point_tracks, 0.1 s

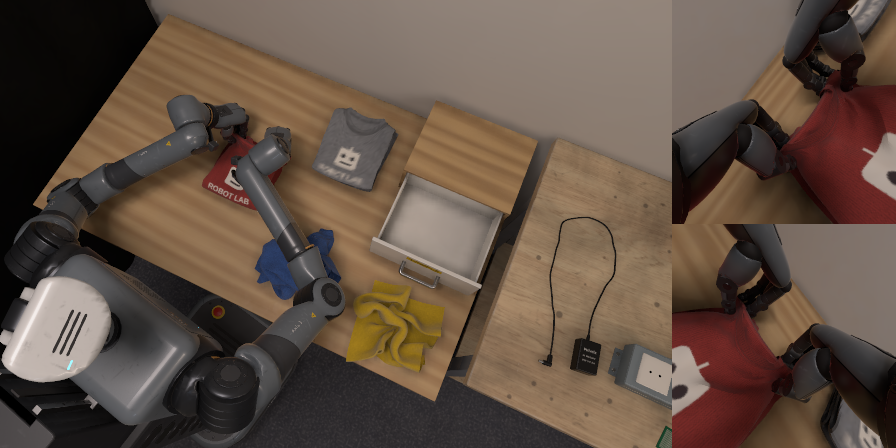R -162 -190 1288, 0 35 94, 3 -94 35, 8, tips 16 28 124, 24 54 125, 6 53 126, -13 48 121. L -270 -246 1307, -4 33 94, -76 60 -24, 6, tips 17 -28 124, 24 -51 125, 6 -50 126, -13 -48 121. Base. Camera 1196, 0 -30 -95
0: (270.1, 130.4, 1.176)
1: (275.5, 158.3, 1.284)
2: (276.2, 149.1, 1.293)
3: (0.016, 0.028, 0.124)
4: (0.024, 0.054, 0.125)
5: (0.006, 0.053, 0.126)
6: (-0.013, 0.048, 0.121)
10: (230.4, 110.2, 1.194)
11: (234.0, 137.0, 1.304)
12: (241.7, 131.7, 1.310)
13: (0.017, -0.028, 0.124)
14: (0.024, -0.051, 0.125)
15: (0.006, -0.050, 0.126)
16: (-0.013, -0.048, 0.121)
base: (0.000, 0.000, 0.000)

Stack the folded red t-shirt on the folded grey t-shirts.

0: (267.9, 129.6, 1.158)
1: (274.1, 155.7, 1.268)
2: (274.6, 149.1, 1.275)
3: (0.017, 0.035, 0.123)
4: (0.023, 0.049, 0.124)
5: (0.006, 0.048, 0.124)
6: (-0.012, 0.048, 0.121)
10: (227.7, 109.0, 1.177)
11: (233.0, 134.9, 1.289)
12: (238.9, 130.7, 1.293)
13: (0.019, -0.051, 0.117)
14: (0.023, -0.040, 0.120)
15: (0.006, -0.042, 0.121)
